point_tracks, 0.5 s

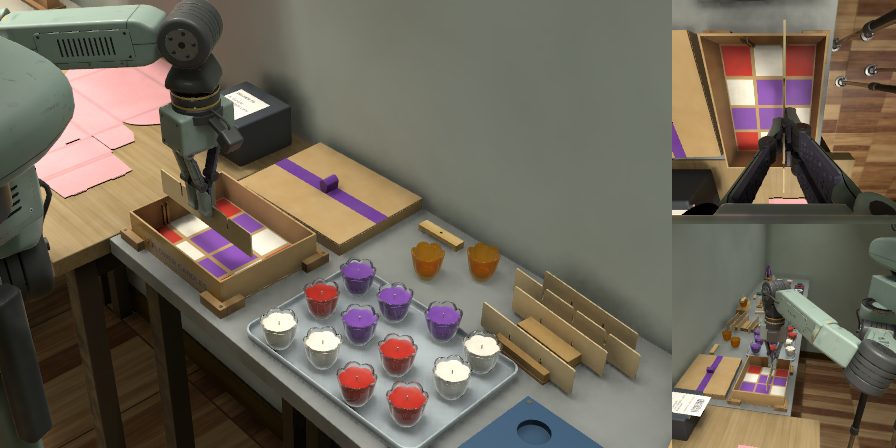R -180 -33 1400, 0 82 57, -75 38 -54, 1. Base. Camera 877, 0 -82 -58
0: (196.8, 121.7, 1.331)
1: (209.7, 195.8, 1.405)
2: (196.8, 201.5, 1.394)
base: (0.000, 0.000, 0.000)

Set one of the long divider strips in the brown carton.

0: (196.6, 131.8, 1.340)
1: (209.0, 205.1, 1.414)
2: (197.1, 210.5, 1.403)
